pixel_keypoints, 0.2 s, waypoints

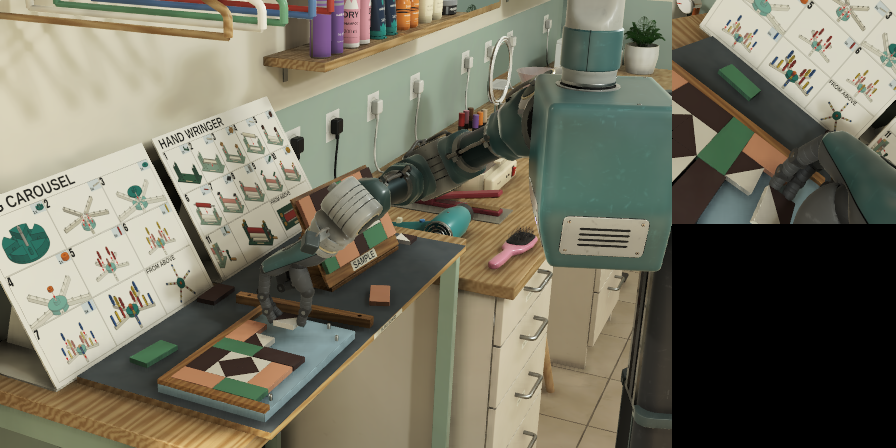R -83 145 1535, -3 94 34, -91 -17 39, 31, tips 15 17 125, 24 63 126, 6 63 125, -10 43 56, -22 42 51. Base. Camera 1609, 1 -94 -34

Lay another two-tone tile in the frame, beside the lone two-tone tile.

R447531499457639501437632497t501516498i499492498m500494498r500500500l501499501 B500500500
